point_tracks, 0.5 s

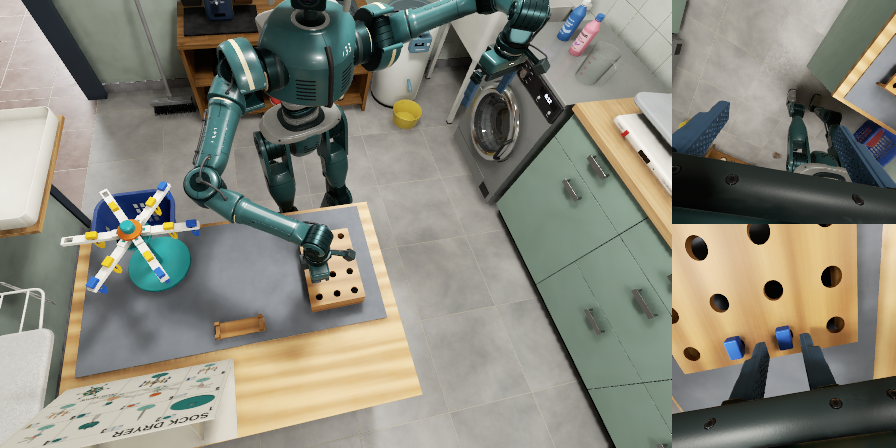R -58 139 1023, -8 48 87, 22 86 -46, 34. L 379 -332 915, -7 48 87, -87 40 -29, 110. Base. Camera 1070, 7 -49 -87
0: (315.9, 254.8, 0.918)
1: (312.8, 263.1, 1.035)
2: (316.5, 280.5, 1.011)
10: (506.3, 51.0, 0.810)
11: (463.8, 100.9, 0.895)
12: (501.8, 86.2, 0.934)
base: (0.000, 0.000, 0.000)

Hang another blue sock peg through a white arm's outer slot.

0: (315.1, 258.5, 0.938)
1: (312.3, 266.5, 1.055)
2: (315.9, 283.6, 1.030)
10: (506.3, 51.0, 0.810)
11: (463.8, 100.9, 0.896)
12: (501.9, 86.2, 0.934)
